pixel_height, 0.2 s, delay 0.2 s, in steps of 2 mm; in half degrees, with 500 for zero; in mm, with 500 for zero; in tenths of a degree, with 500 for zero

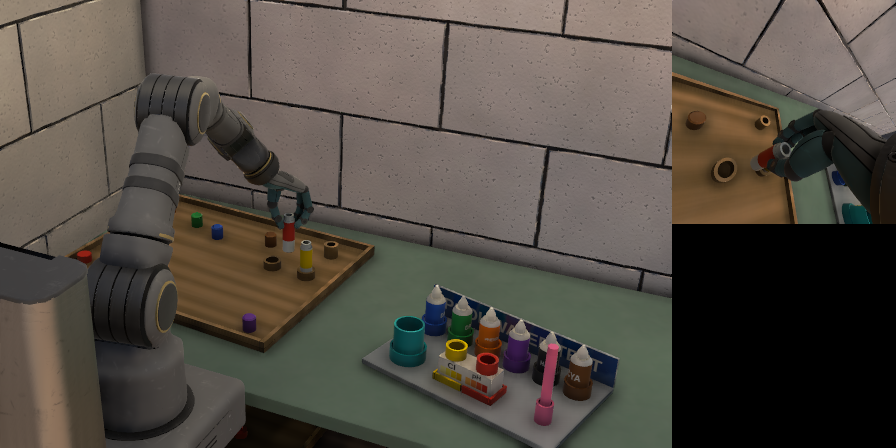R -71 722 1498, 0 100 0, 93 0 37, 15, tips 12 24 104, 21 53 105, 6 52 105. Base. Camera 1692, 1 44 90, 100 -2 0

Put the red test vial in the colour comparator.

R316214507500497500485t501509498i499496499m500497499 B500500500
